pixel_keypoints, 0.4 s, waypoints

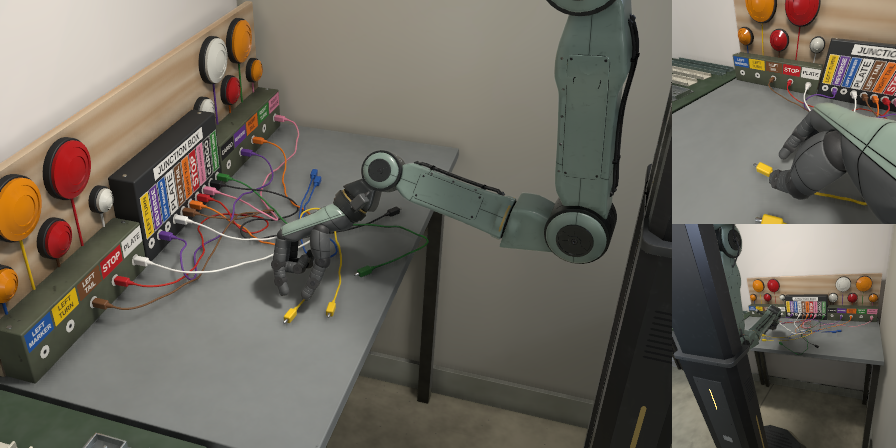R -72 115 1378, -15 99 6, -95 -16 27, 10, tips 20 36 149, 20 77 151, 8 52 89, -13 49 80. Base. Camera 880, -1 -84 -54

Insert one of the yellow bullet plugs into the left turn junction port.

R466520496465622495447616496t500500500i500500500m500500500r500500500
